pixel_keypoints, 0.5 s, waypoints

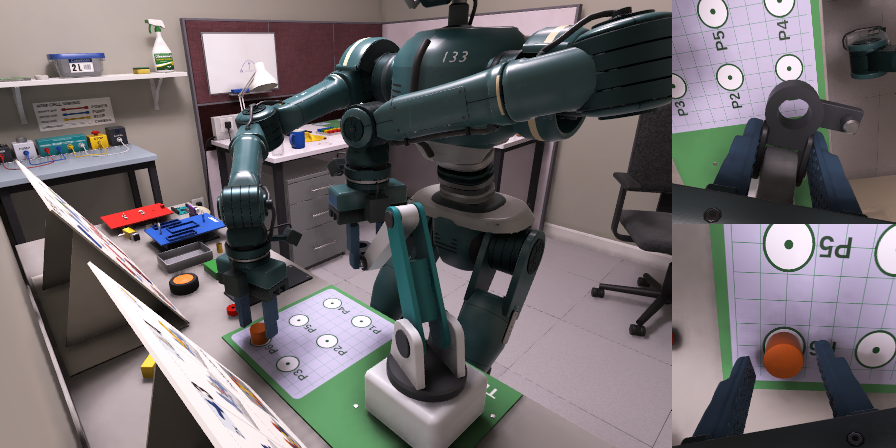R -130 166 693, 3 92 38, 83 18 -52, 48. L 51 54 667, 3 93 37, 94 -15 30, 34. Base. Camera 452, -3 -92 -38

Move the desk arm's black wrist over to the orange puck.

R405483486399576488429592488 L519446510532548508509556510 B500500500
